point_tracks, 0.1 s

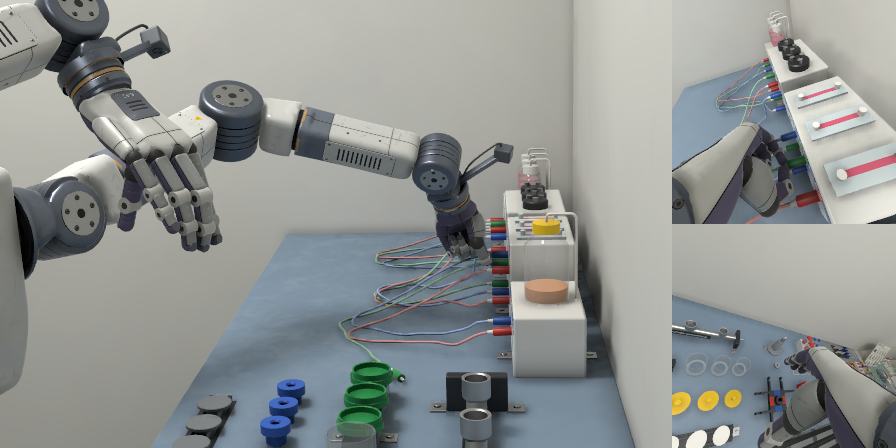R -165 3 1092, 5 97 25, 78 12 -61, 96, tips 15 -12 123, 21 106 124, 4 106 125, -13 107 122, -28 104 102. L 247 71 1813, 40 92 8, -3 10 -99, 0, tips 17 -38 105, 19 -53 107, 7 -45 63, -10 -43 56, -22 -42 51. Base. Camera 614, -5 -97 -25
0: (154.0, 103.5, 1.062)
1: (125.8, 219.0, 1.128)
2: (207.6, 233.0, 1.056)
3: (0.015, -0.012, 0.123)
4: (0.021, 0.106, 0.124)
5: (0.004, 0.106, 0.125)
6: (-0.013, 0.107, 0.122)
7: (-0.028, 0.104, 0.102)
10: (459.0, 198.7, 1.803)
11: (488.4, 267.6, 1.803)
12: (487.1, 265.9, 1.823)
13: (0.017, -0.038, 0.105)
14: (0.019, -0.053, 0.107)
15: (0.007, -0.045, 0.063)
16: (-0.010, -0.043, 0.056)
17: (-0.022, -0.042, 0.051)
base: (0.000, 0.000, 0.000)

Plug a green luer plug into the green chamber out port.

0: (152.6, 102.9, 1.062)
1: (124.5, 218.4, 1.128)
2: (206.2, 232.4, 1.057)
10: (467.8, 200.1, 1.797)
11: (497.7, 269.0, 1.795)
12: (496.4, 267.4, 1.815)
13: (0.018, -0.042, 0.103)
14: (0.020, -0.046, 0.104)
17: (-0.022, -0.042, 0.052)
